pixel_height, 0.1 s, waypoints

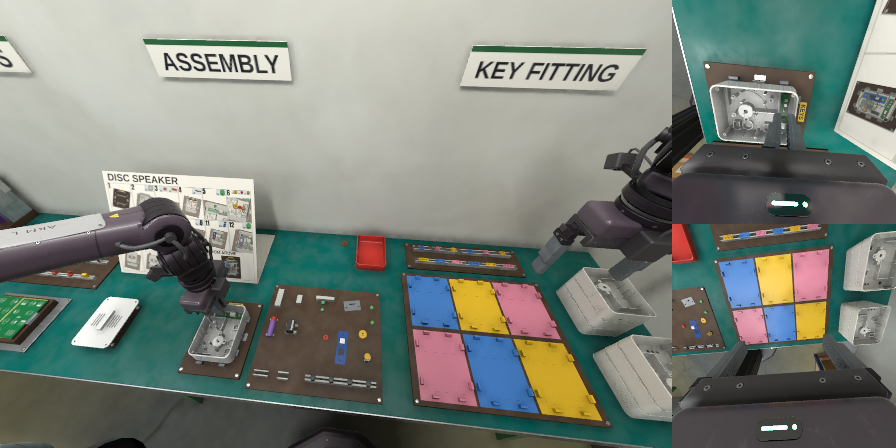R 393 341 236, 0 100 0, 99 0 -11, 110. L -283 584 292, 1 100 0, 9 0 100, 8. Base. Camera 646, 0 71 70, 100 0 0

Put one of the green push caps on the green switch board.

R579267306500500500500 L222310042500501501492 B500500500
